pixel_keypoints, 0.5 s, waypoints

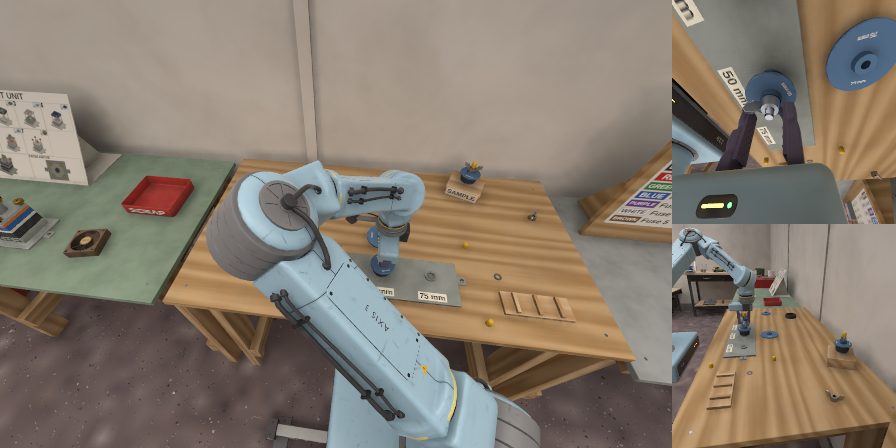R 123 65 699, -1 66 75, 16 -74 65, 32. Base. Camera 653, 0 -66 -76

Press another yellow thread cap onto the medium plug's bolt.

R555481486549542491545520484 B500500500
